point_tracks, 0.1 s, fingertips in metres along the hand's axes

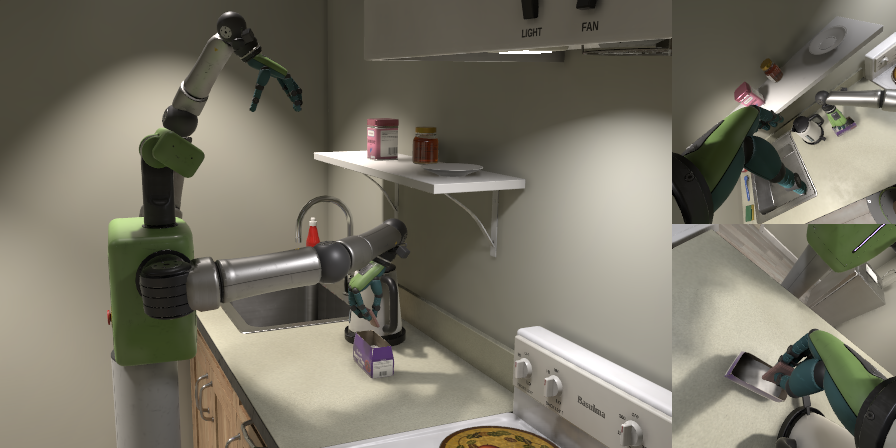R 88 235 1877, 17 96 23, -94 23 -26, 2, tips 15 36 124, 21 52 125, 4 56 125, -13 55 121, -28 51 109. L -153 -297 1836, 0 98 19, -95 6 -32, 96, tips 15 12 123, 21 -106 124, 4 -106 125, -13 -107 122, -28 -104 102. Camera 738, 0 -98 -19
0: (361.3, 270.1, 1.849)
1: (372.8, 312.5, 1.880)
2: (364.8, 314.8, 1.874)
3 thumb: (0.015, 0.036, 0.124)
4 index: (0.021, 0.052, 0.125)
5 middle: (0.004, 0.056, 0.125)
6 ring: (-0.013, 0.055, 0.121)
7 little: (-0.028, 0.051, 0.109)
10: (274.0, 57.4, 1.813)
11: (252.4, 106.1, 1.818)
12: (296.8, 105.6, 1.854)
13 thumb: (0.015, 0.012, 0.123)
14 index: (0.021, -0.106, 0.124)
15 middle: (0.004, -0.106, 0.125)
16 ring: (-0.013, -0.107, 0.122)
17 little: (-0.028, -0.104, 0.102)

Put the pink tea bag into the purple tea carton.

0: (362.9, 271.6, 1.847)
1: (372.9, 314.1, 1.881)
2: (365.4, 315.9, 1.876)
3 thumb: (0.015, 0.037, 0.124)
4 index: (0.021, 0.051, 0.125)
